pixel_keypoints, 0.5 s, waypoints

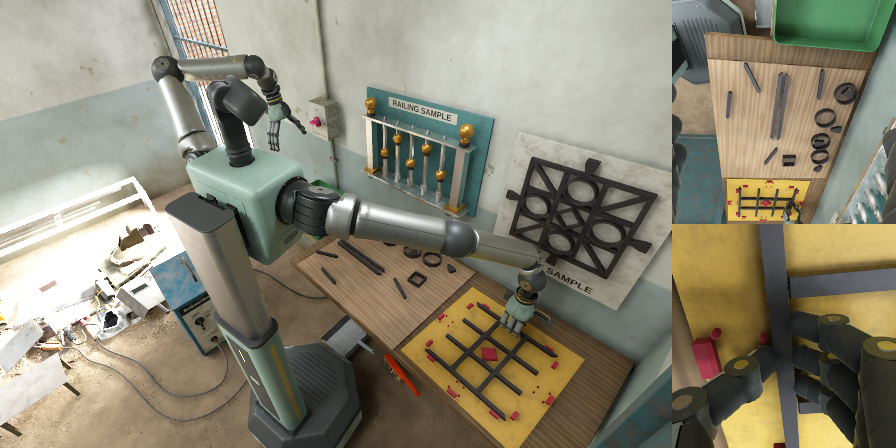R 596 342 1134, 10 78 62, -79 44 -43, 7, tips 0 -13 145, 23 12 147, 0 12 146, -23 12 146. L -188 -341 1357, 26 79 55, 73 -54 42, 126, tips 0 76 145, 23 -74 147, 0 -74 147, -23 -74 147. Base. Camera 1058, -10 -77 -63

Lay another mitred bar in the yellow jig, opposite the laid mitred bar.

R685614494680643496673652493t500499500i500501500m500501500r500501500 L442328500 B500500500
